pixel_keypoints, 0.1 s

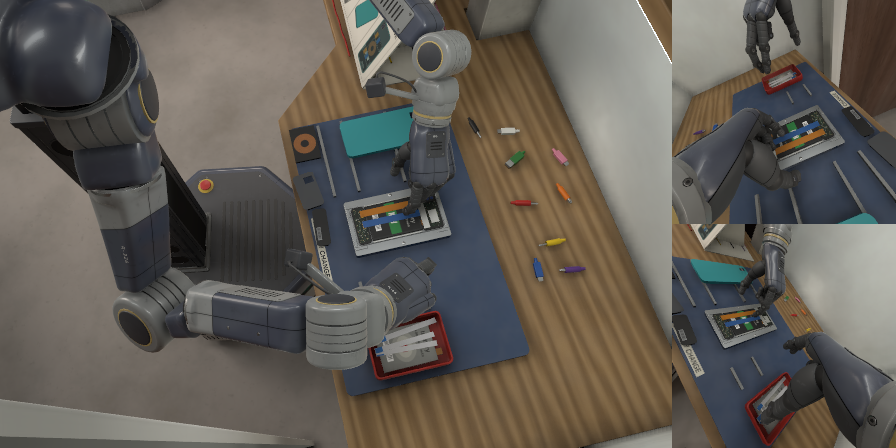R 81 107 818, 4 37 93, 73 -64 22, 96, tips 15 -12 123, 24 105 124, 6 106 125, -10 41 65, -21 39 60. L 112 -58 951, -27 42 87, -23 -90 37, 40, tips 15 -9 124, 15 -85 125, 6 -44 75, -10 -40 66, -21 -39 60. Base. Camera 920, -4 -37 -93

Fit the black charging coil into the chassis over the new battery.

R559572500t500500500i500499500m500500500r500500500l500500500 L565367514534404511543445514t500501500i500500500m500500499r500500499l500500500
